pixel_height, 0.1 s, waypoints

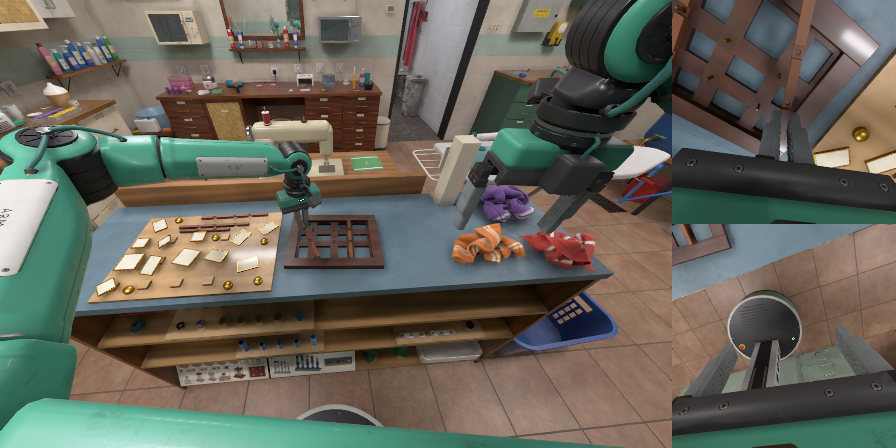R 238 216 232, 0 100 0, 100 0 -6, 110. L -101 466 490, 0 100 0, -91 0 -42, 8. Base. Camera 531, 0 69 72, 100 0 0

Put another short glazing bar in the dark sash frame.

R503220315 L318219059500521500492 B500500500
